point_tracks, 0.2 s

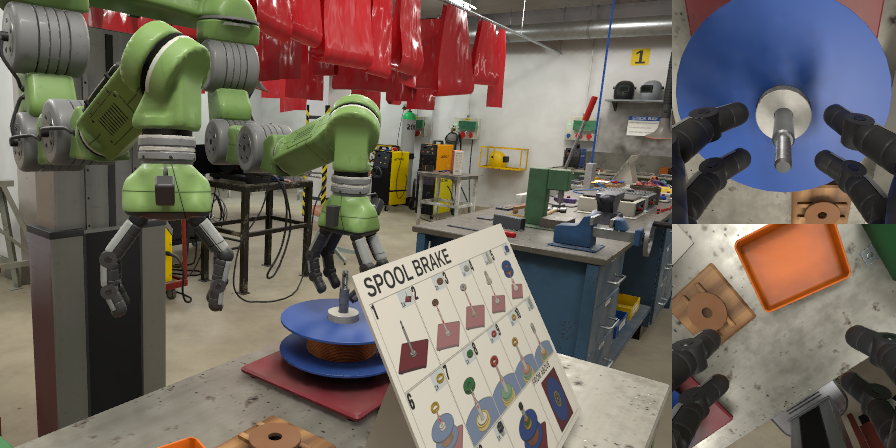R -187 82 613, -2 100 9, -96 1 -28, 84, tips 18 -50 147, 18 50 147, -18 50 147, -18 -50 147. L 14 100 873, -5 98 18, 79 15 -60, 50, tips 19 34 146, 18 -32 146, -18 -32 146, -18 31 146. Base. Camera 1254, 5 -98 -18
0: (166.8, 188.9, 0.602)
1: (215.1, 294.6, 0.628)
2: (117.6, 298.7, 0.598)
3: (0.018, -0.050, 0.147)
4: (0.018, 0.050, 0.147)
5: (-0.018, 0.050, 0.147)
6: (-0.018, -0.050, 0.147)
10: (347.9, 211.4, 0.851)
11: (361.6, 290.8, 0.852)
12: (326.7, 281.1, 0.894)
13: (0.019, 0.034, 0.146)
14: (0.018, -0.032, 0.146)
15: (-0.018, -0.032, 0.146)
16: (-0.018, 0.031, 0.146)
base: (0.000, 0.000, 0.000)

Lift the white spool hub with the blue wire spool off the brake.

0: (166.8, 188.8, 0.602)
1: (215.2, 294.5, 0.628)
2: (117.4, 298.6, 0.598)
10: (345.9, 232.7, 0.857)
11: (361.2, 312.0, 0.856)
12: (323.6, 300.6, 0.902)
13: (0.019, 0.035, 0.147)
14: (0.018, -0.036, 0.146)
15: (-0.018, -0.036, 0.146)
16: (-0.018, 0.036, 0.147)
